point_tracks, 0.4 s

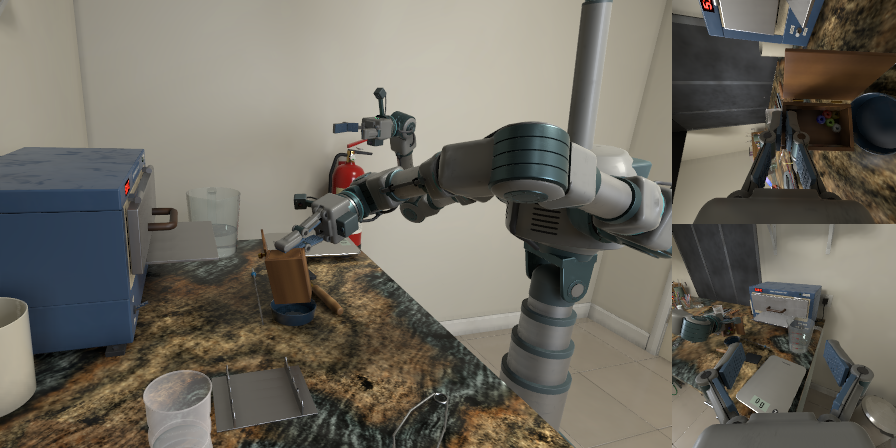R 31 -239 1117, -73 22 -64, -68 -29 68, 96. L -79 39 698, -66 45 -60, 11 85 52, 4. Base. Camera 376, 6 -96 -29
0: (377.9, 126.8, 1.194)
1: (363.0, 133.8, 1.078)
2: (331.7, 127.5, 1.156)
10: (335.2, 214.8, 0.770)
11: (287.2, 253.4, 0.704)
12: (284.7, 241.2, 0.692)
base: (0.000, 0.000, 0.000)

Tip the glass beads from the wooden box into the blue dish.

0: (377.9, 126.8, 1.194)
1: (363.0, 133.9, 1.078)
2: (331.7, 127.5, 1.156)
10: (336.0, 215.3, 0.768)
11: (287.7, 253.1, 0.702)
12: (285.6, 242.8, 0.692)
